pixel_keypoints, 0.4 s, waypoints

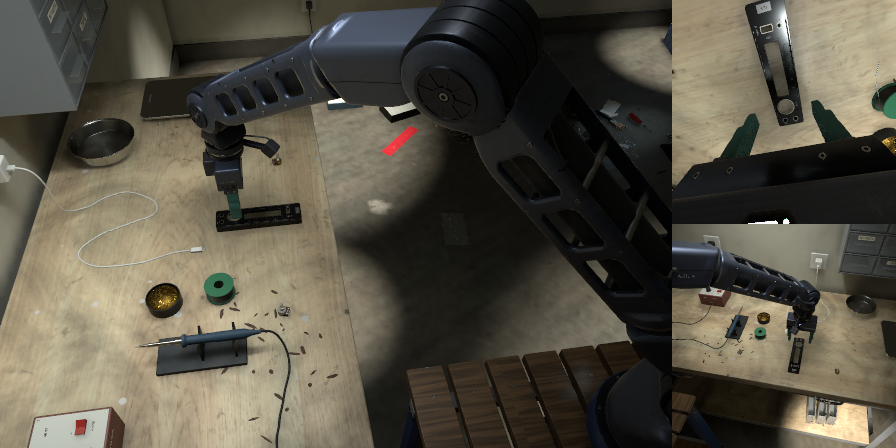R -201 -52 1071, 0 67 74, 15 73 -67, 74. Camera 823, 0 -67 -74

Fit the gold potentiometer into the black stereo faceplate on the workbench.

R394422534403466528403510535
